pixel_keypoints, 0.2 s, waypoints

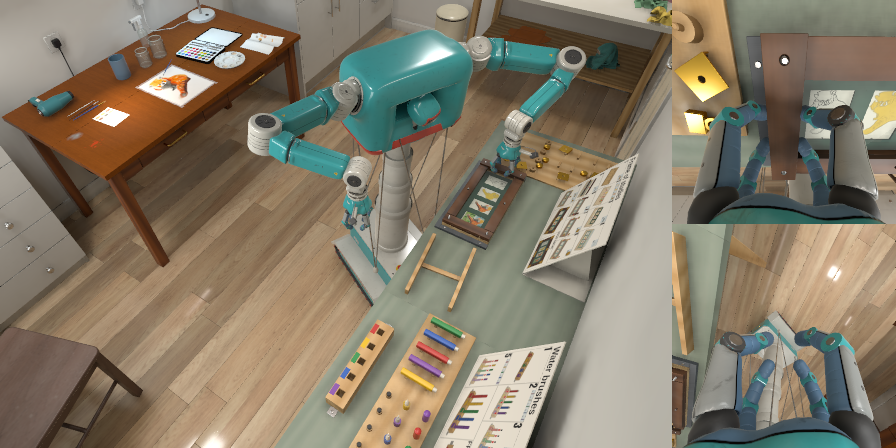R 67 -5 1417, 3 64 77, -57 -62 54, 36, tips 0 -24 123, 25 0 123, 0 25 123, -25 0 123. L 630 -209 1711, 3 64 77, 20 75 -63, 43, tips 0 28 122, 28 0 123, 0 -28 122, -28 0 123. Base. Camera 1246, -4 -64 -77

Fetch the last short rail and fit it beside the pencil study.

R520457500527505498514487502t500501499i500500501m500500500r500500500 L673380502667424505661411499t500480491i470501485m499530485r530501485 B500500500
